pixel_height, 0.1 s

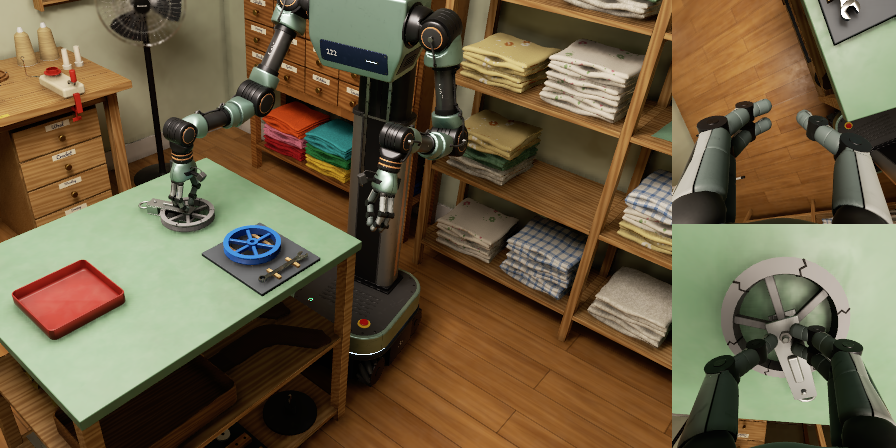R -404 1033 1619, -1 100 0, -51 0 -86, 13, tips 0 -16 145, 12 15 146, -12 15 146. L 138 950 1419, -20 93 -32, -38 23 90, 27, tips 0 23 145, 12 -22 147, -12 -22 147. Base. Camera 1087, 2 56 83, 100 -4 0

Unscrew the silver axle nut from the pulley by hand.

R186202054500559500500t500500500i500499500m500499500 L373223137500500500501t500500500i500499500m500499500 B500500500
